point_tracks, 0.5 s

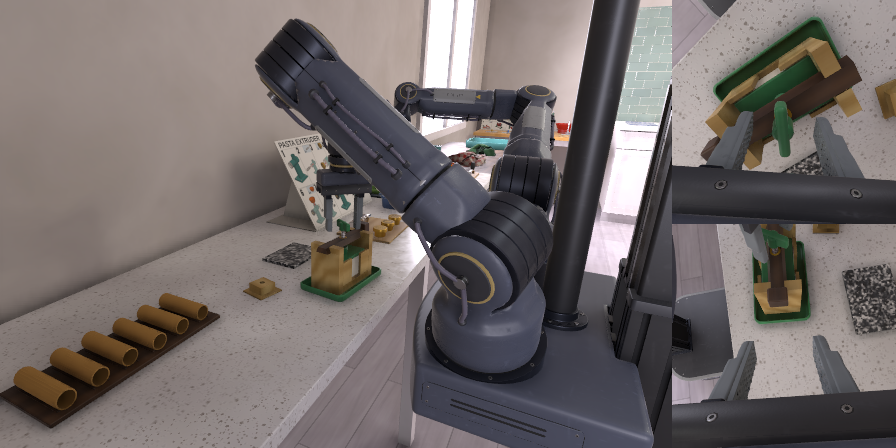R 110 -118 1062, -33 92 -21, -83 -18 53, 50. L 15 1 940, -2 95 31, -95 8 -29, 54. Base. Camera 432, 1 -95 -31
0: (394.1, 133.3, 1.087)
1: (392.1, 177.1, 1.043)
2: (367.2, 173.8, 1.080)
10: (343.4, 169.3, 0.903)
11: (326.0, 224.6, 0.929)
12: (357.7, 222.0, 0.951)
base: (0.000, 0.000, 0.000)

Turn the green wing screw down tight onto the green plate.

0: (394.2, 133.3, 1.087)
1: (392.2, 177.2, 1.043)
2: (367.3, 173.8, 1.080)
10: (343.4, 169.1, 0.903)
11: (334.8, 227.8, 0.909)
12: (349.5, 218.6, 0.972)
